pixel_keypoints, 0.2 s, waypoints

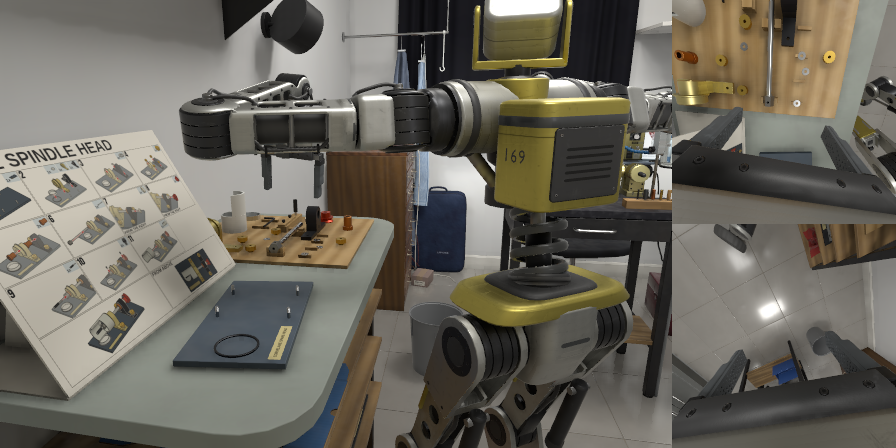R 500 -153 1292, -3 92 39, -91 -19 38, 110. L -95 -79 1068, -3 92 39, 93 17 -34, 110. Base. Camera 1229, -2 -97 -26

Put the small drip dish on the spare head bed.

R696344498714418499662406498 L455363498484450499430438499 B499500505
